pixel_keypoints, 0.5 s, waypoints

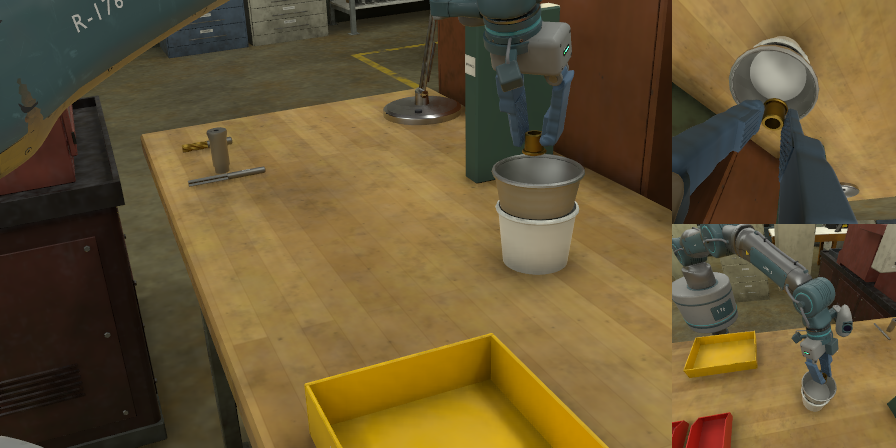R 240 -116 961, 25 72 64, -83 -19 53, 23. Camera 491, -7 -90 -42

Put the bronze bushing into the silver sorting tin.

R679246502696369509682365496
